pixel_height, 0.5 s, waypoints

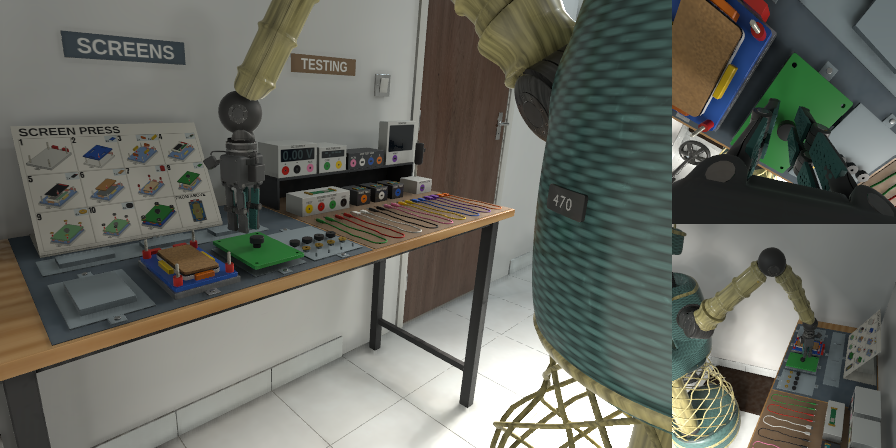R -194 272 903, -1 100 -1, 48 1 88, 23. Base. Camera 349, 1 29 96, 100 -3 0

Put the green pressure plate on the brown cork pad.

R256223073501540500500 B501500500
